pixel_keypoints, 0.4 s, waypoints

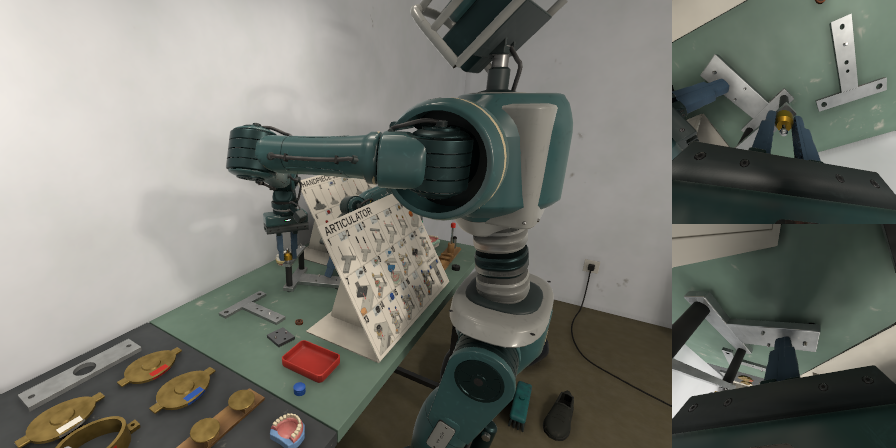R -21 142 1075, -34 93 -13, 94 33 -4, 0. L -132 84 1015, 1 95 32, -94 12 -33, 24. Base. Camera 510, -1 -95 -32

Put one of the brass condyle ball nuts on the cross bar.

R506518502489574502495577502 L448483501441547499461543500 B500500500
